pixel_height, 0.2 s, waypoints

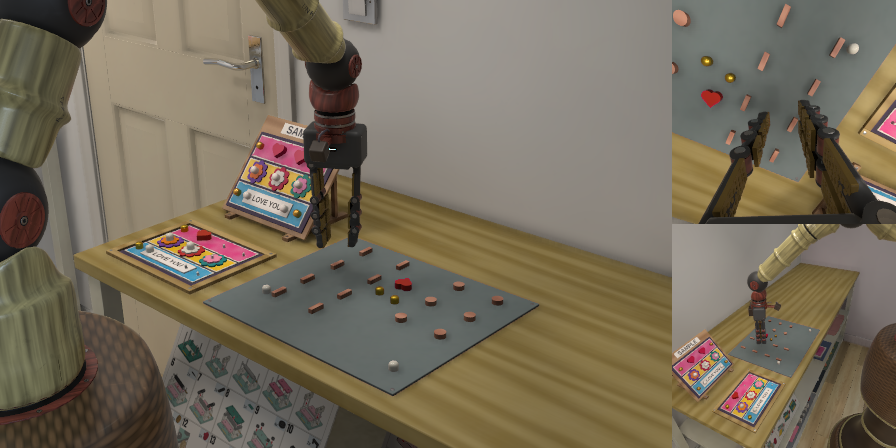R -15 636 1467, 0 100 0, -97 0 26, 35. Base. Camera 716, -1 39 92, 100 3 0

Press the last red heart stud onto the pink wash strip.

R352234078500480499500 B500500500
